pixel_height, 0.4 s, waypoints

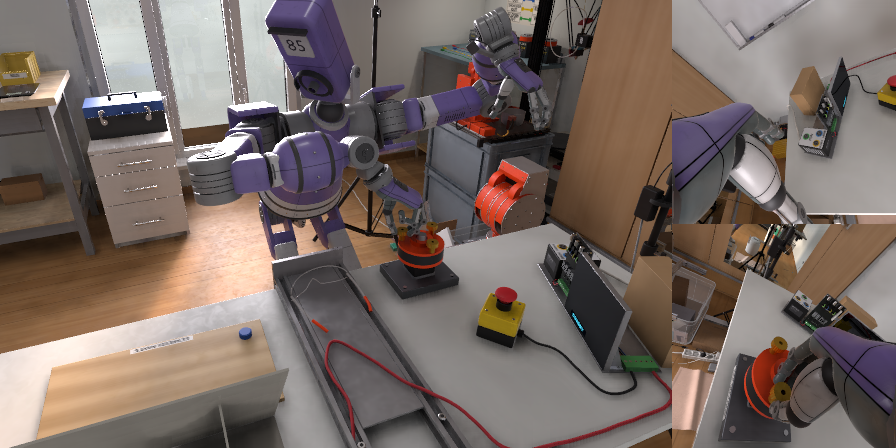R 146 553 929, 0 100 0, 100 0 0, 19, tips 14 30 124, 24 63 125, 6 64 125, -10 40 62. L 427 353 1104, 0 100 0, -69 0 72, 96, tips 15 12 123, 21 -106 124, 4 -106 125, -13 -107 122. Base. Camera 688, -1 50 87, 100 1 0

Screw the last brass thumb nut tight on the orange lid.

R401228135500601500485t503513497i499492498m500493498r500501496 L515118335 B500500500
